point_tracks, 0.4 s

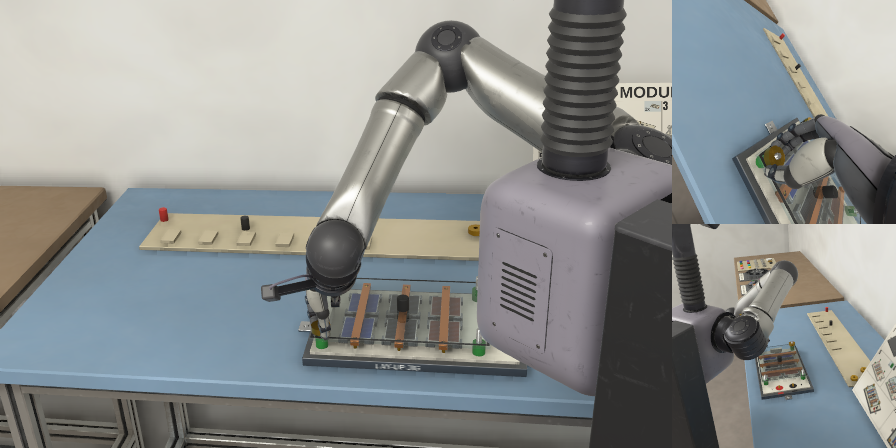R -21 141 1146, 4 88 48, -16 -46 87, 19, tips 10 20 105, 21 52 106, 5 52 105, -8 34 50. Base. Camera 694, -5 -89 -45
0: (315.5, 249.4, 1.089)
1: (322.0, 330.8, 1.129)
2: (318.1, 315.1, 1.163)
3: (0.010, 0.020, 0.105)
4: (0.021, 0.052, 0.106)
5: (0.005, 0.052, 0.105)
6: (-0.008, 0.034, 0.050)
base: (0.000, 0.000, 0.000)

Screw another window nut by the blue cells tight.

0: (312.7, 250.2, 1.088)
1: (313.1, 327.4, 1.138)
2: (327.2, 320.7, 1.150)
3: (0.017, 0.045, 0.097)
4: (0.018, 0.040, 0.102)
5: (0.005, 0.045, 0.102)
6: (-0.008, 0.035, 0.048)
